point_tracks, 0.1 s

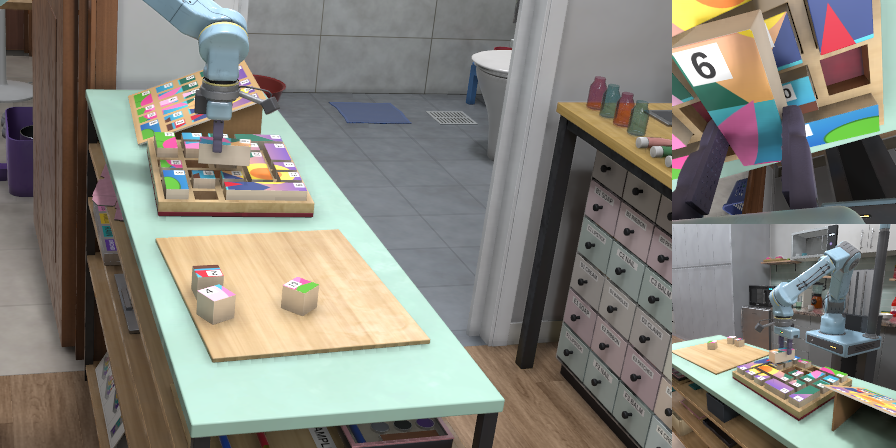R -211 -141 1991, -9 92 39, 7 39 -92, 39. Base. Camera 763, 10 -92 -39
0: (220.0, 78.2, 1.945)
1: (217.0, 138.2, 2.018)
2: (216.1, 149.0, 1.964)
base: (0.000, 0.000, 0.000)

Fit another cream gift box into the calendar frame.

0: (212.6, 78.6, 1.971)
1: (208.1, 138.2, 2.041)
2: (210.7, 148.0, 1.993)
